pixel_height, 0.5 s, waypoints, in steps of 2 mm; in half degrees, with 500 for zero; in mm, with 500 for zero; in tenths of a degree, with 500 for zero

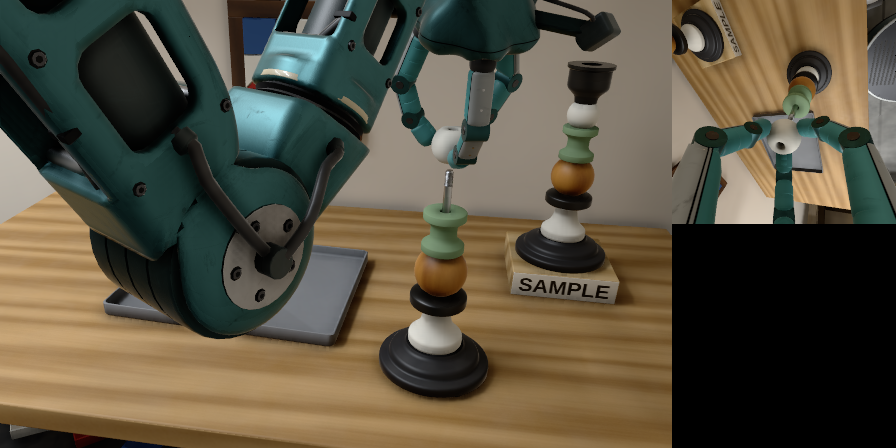R 108 146 528, -1 95 31, -84 16 -52, 31, tips 0 -24 152, 21 12 152, -20 12 152. Base. Camera 1249, 0 40 92, 100 -1 0

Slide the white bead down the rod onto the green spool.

R450145548495500496485t500511496i487492494m514492494
